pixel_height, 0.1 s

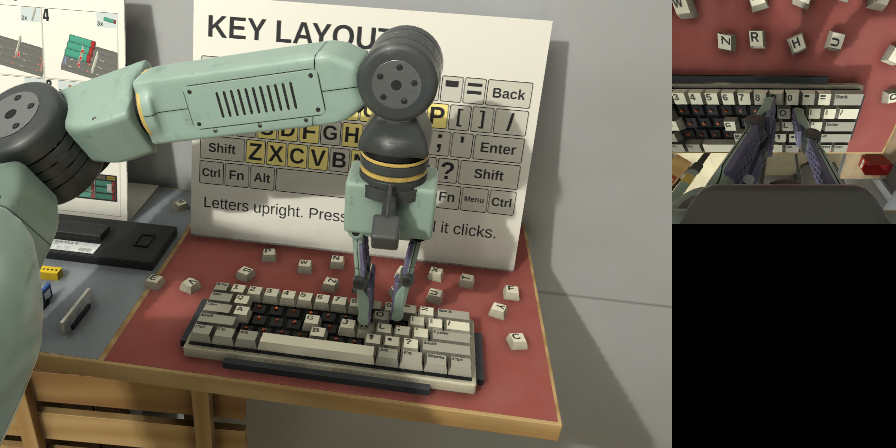R 65 425 573, 0 100 0, 99 0 -14, 20. Camera 474, 2 50 86, 100 -4 0

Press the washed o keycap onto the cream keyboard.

R382298050500500500499
